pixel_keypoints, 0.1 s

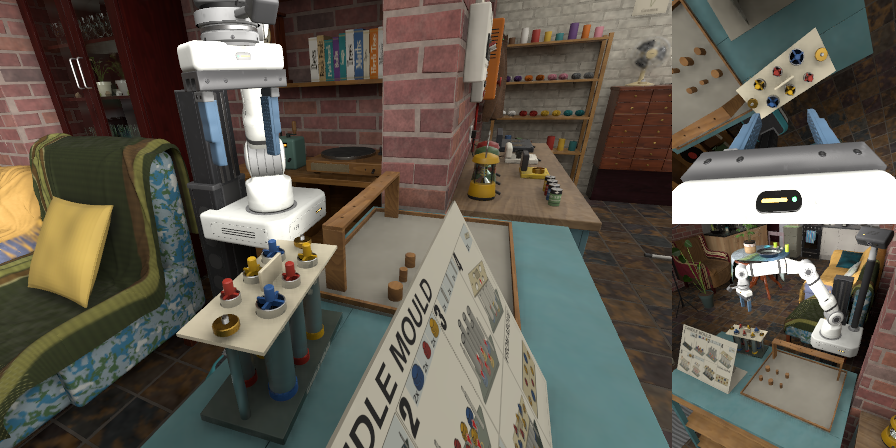R -114 -95 427, 5 92 39, -74 29 -61, 66. Base. Camera 416, -5 -92 -39

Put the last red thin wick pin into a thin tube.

done
